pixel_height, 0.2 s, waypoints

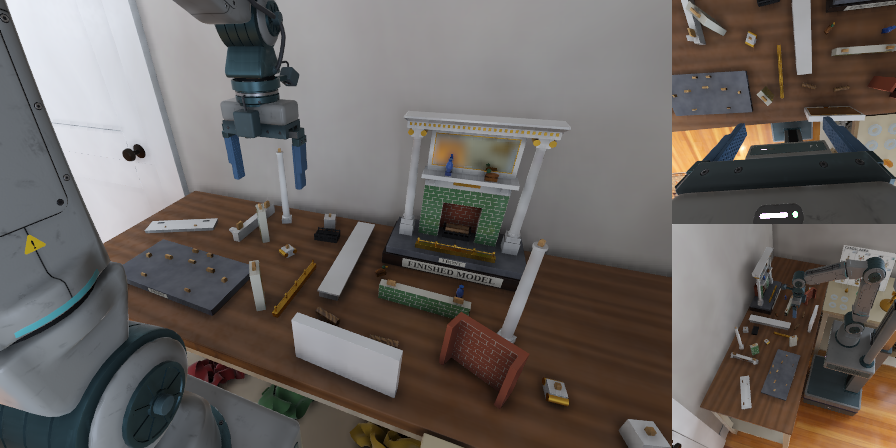R -117 212 506, 0 100 0, 93 0 -37, 110. Base. Camera 525, -1 52 85, 100 2 0

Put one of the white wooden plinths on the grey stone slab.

R272177310
